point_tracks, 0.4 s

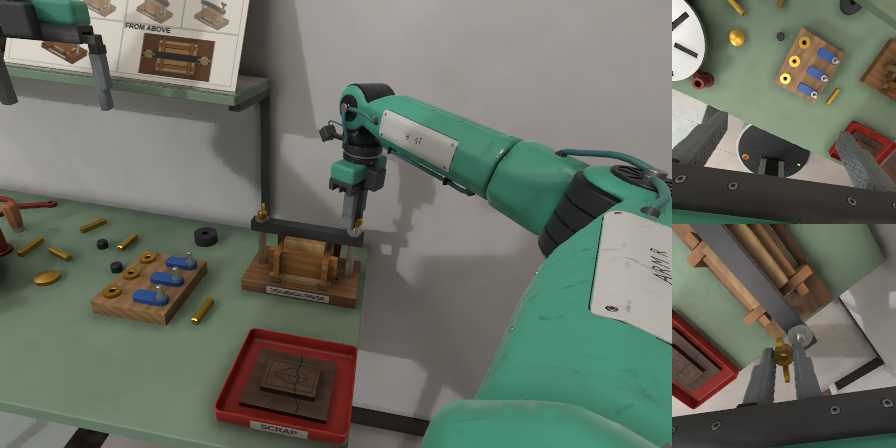R 32 -8 663, -9 86 50, 60 -35 72, 18. L -388 -176 486, -10 86 50, 98 0 20, 110. Camera 503, 10 -86 -50
0: (359.9, 158.4, 0.604)
1: (346.0, 222.1, 0.650)
2: (357.4, 215.4, 0.677)
10: (27.5, -5.4, 0.427)
11: (108.4, 100.1, 0.499)
12: (2.3, 93.5, 0.474)

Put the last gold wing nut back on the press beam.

0: (363.1, 160.0, 0.624)
1: (352.0, 220.0, 0.677)
2: (358.5, 216.8, 0.690)
10: (28.0, -5.7, 0.427)
11: (108.7, 99.7, 0.499)
12: (2.7, 93.1, 0.474)
